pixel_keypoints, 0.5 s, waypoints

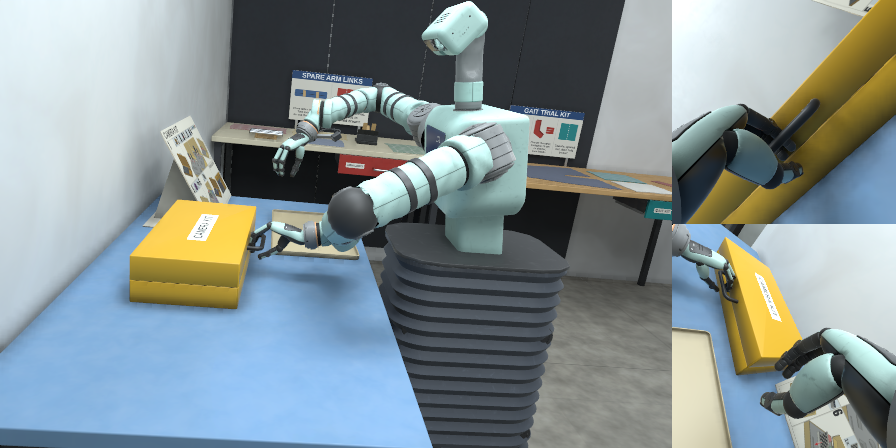R -135 -143 1554, -21 96 17, -69 -2 -73, 28, tips 12 19 104, 18 60 105, 4 60 105. L -180 63 1300, -73 66 16, 68 70 24, 13, tips 12 -27 104, 18 -53 105, 4 -51 104. Base. Camera 488, 11 -96 -28

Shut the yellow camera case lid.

R459357500458423502443420498t500500500i500500500m500500500 L460484499431545500416524498t501507500i500495500m500489501
